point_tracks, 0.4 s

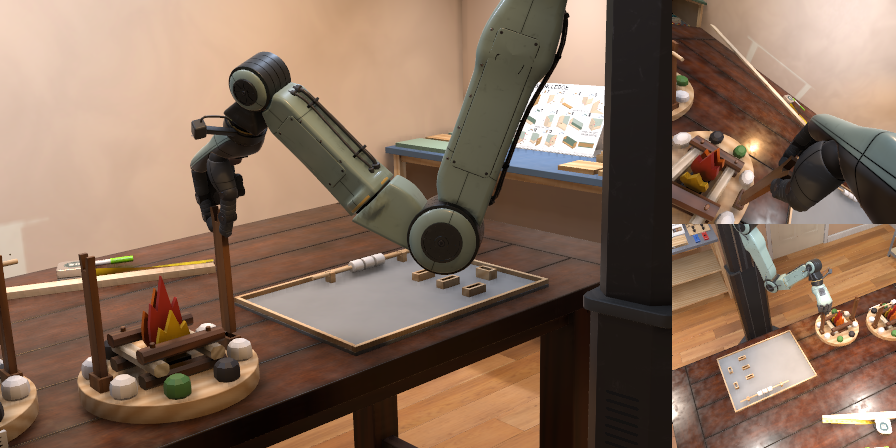R -185 -1 1473, 4 97 26, -57 -19 80, 9, tips 20 36 148, 21 75 150, 8 54 75, -14 47 73. Base. Camera 1504, -5 -97 -25
0: (212.5, 147.7, 1.442)
1: (222.5, 224.0, 1.461)
2: (213.9, 220.6, 1.484)
3: (0.020, 0.036, 0.148)
4: (0.021, 0.075, 0.150)
5: (0.008, 0.054, 0.075)
6: (-0.014, 0.047, 0.073)
base: (0.000, 0.000, 0.000)

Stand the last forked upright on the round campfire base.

0: (212.8, 150.4, 1.444)
1: (221.3, 226.1, 1.467)
2: (215.3, 223.6, 1.483)
3: (0.022, 0.059, 0.140)
4: (0.025, 0.053, 0.141)
